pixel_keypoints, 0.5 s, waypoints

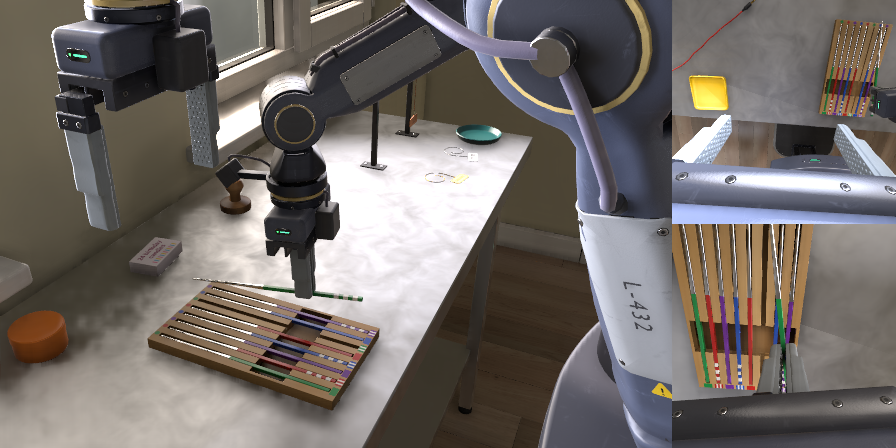R -39 77 796, 4 88 47, 26 -46 85, 4. L -136 -35 489, 0 88 48, 42 -43 80, 110. Camera 513, 1 -88 -48

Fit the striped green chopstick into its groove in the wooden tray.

R458500481462637483469623477 L301190500373388500263484500
